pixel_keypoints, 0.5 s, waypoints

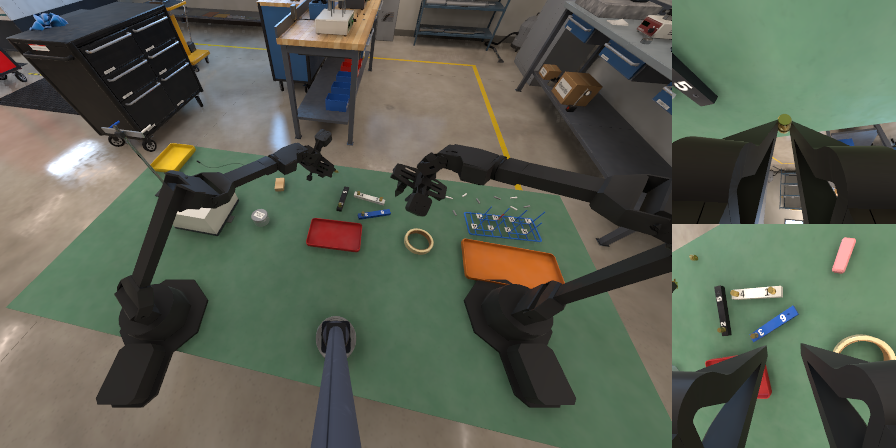R 200 -82 679, -23 33 92, 91 40 8, 30. L -45 -202 875, 32 9 94, -82 -47 32, 11. Head 0 55. Camera 1508, 0 -57 -82

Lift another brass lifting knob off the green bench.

R588428500 L460426453473438457477441461
